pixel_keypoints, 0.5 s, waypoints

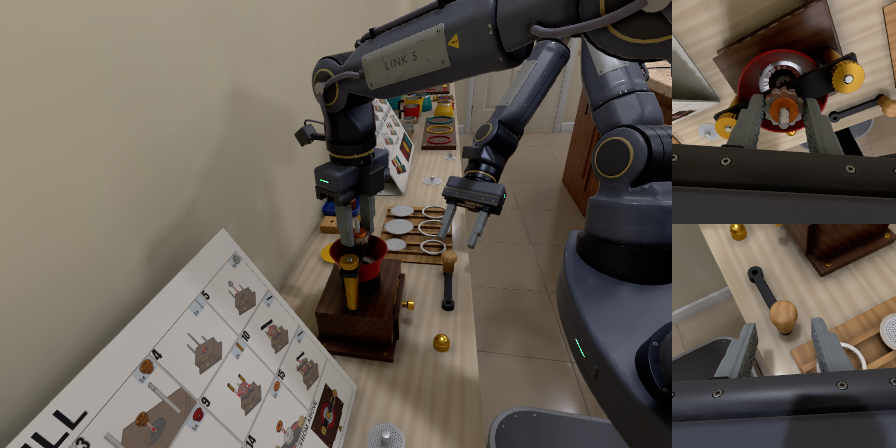R 240 27 746, -41 89 -18, -78 -25 57, 50. L 34 12 590, 9 86 50, 70 -41 59, 37. Base. Camera 1285, -9 -86 -50

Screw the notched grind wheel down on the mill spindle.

R640440500636526500603512500 L515405504535514462506510545 B500500500
